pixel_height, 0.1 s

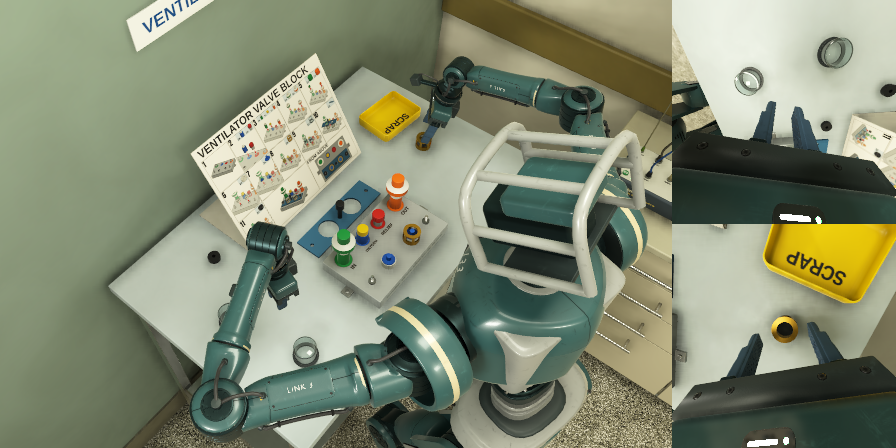R 235 1233 1176, -26 97 4, 16 0 99, 64. L -126 1145 622, 0 100 0, -55 0 83, 24. Base. Camera 1299, 0 82 58, 100 1 0

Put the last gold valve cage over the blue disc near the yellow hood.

R424134042500500500500 L277297153 B500500500
